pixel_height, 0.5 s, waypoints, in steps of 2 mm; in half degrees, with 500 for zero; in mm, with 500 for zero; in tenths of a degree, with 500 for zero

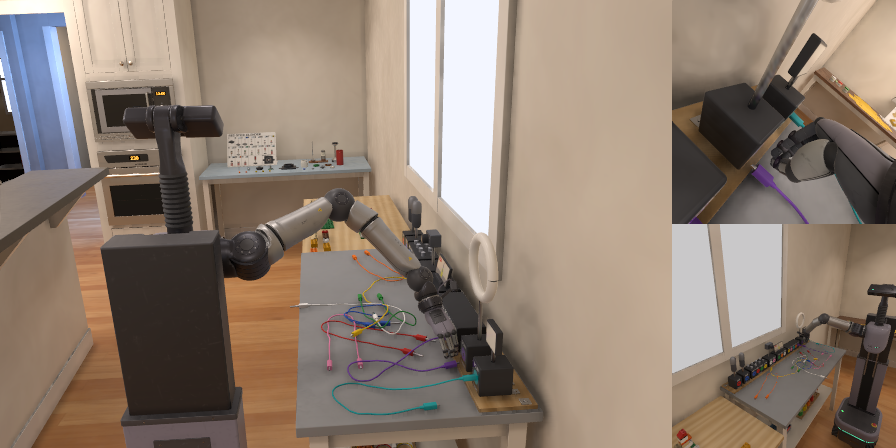R 273 725 1222, 26 97 0, 15 -4 -99, 0, tips 12 36 103, 17 46 106, 4 48 104, -10 48 102. Base. Camera 1582, -1 29 96, 100 4 0

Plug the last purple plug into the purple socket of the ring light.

R441349429504503501523t500485501i501511500m500509501r500508500 B500500500
